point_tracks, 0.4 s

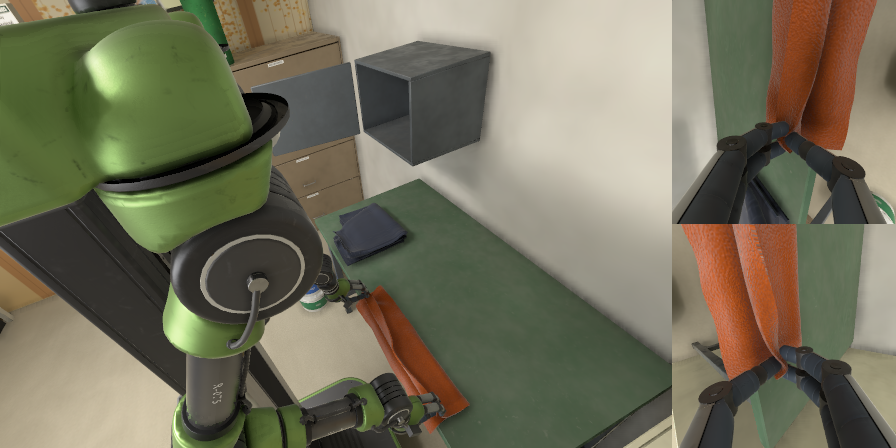R 253 468 772, 80 24 55, 48 -81 -35, 0, tips 0 -11 143, 12 3 146, -12 2 146. L 98 248 1079, 80 23 55, -48 81 35, 0, tips 0 10 144, 12 -3 146, -12 -3 147. Base. Camera 935, -18 -76 -63
0: (403.0, 412.9, 0.706)
1: (432.8, 410.2, 0.776)
2: (437.4, 405.5, 0.769)
3: (0.000, -0.011, 0.143)
4: (0.012, 0.003, 0.146)
5: (-0.012, 0.002, 0.146)
10: (335.7, 289.1, 1.013)
11: (361.3, 295.0, 1.083)
12: (364.2, 290.9, 1.076)
13: (0.000, 0.010, 0.144)
14: (0.012, -0.003, 0.146)
15: (-0.012, -0.003, 0.147)
base: (0.000, 0.000, 0.000)

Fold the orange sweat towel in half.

0: (403.5, 411.7, 0.705)
1: (433.2, 409.3, 0.775)
2: (437.9, 404.5, 0.768)
3: (0.000, 0.010, 0.133)
4: (0.012, -0.015, 0.136)
5: (-0.012, -0.017, 0.136)
10: (336.4, 288.2, 1.012)
11: (361.9, 294.4, 1.082)
12: (364.8, 290.3, 1.075)
13: (0.000, -0.015, 0.131)
14: (0.012, 0.016, 0.136)
15: (-0.012, 0.017, 0.135)
